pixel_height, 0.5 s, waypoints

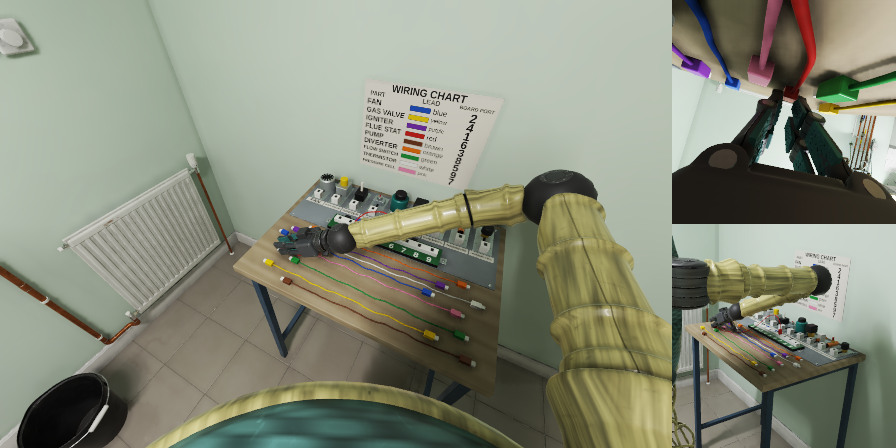R -173 651 575, -83 47 30, -34 0 -94, 15. Base. Camera 686, 0 69 72, 100 0 0

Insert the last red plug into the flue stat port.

R282233087499500497492 B500500500
